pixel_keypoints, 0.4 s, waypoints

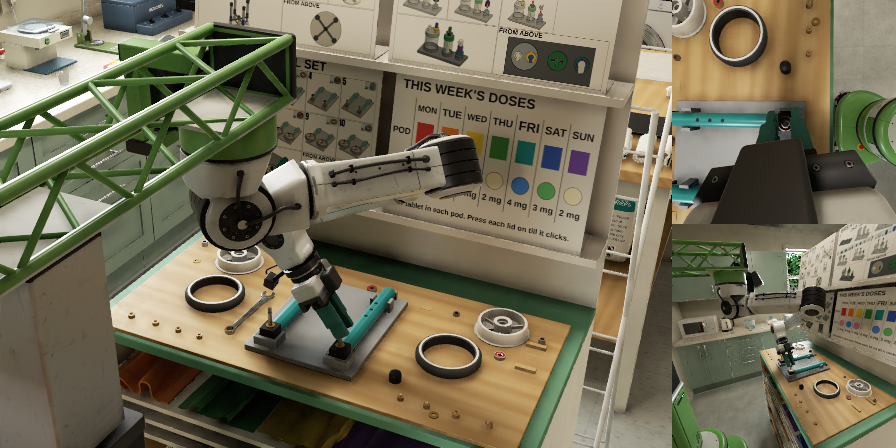R 11 191 1676, 51 82 28, -27 45 -85, 20. Base. Camera 1059, 1 -88 -47

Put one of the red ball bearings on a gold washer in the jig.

R472590506509655510501679503 B500501500
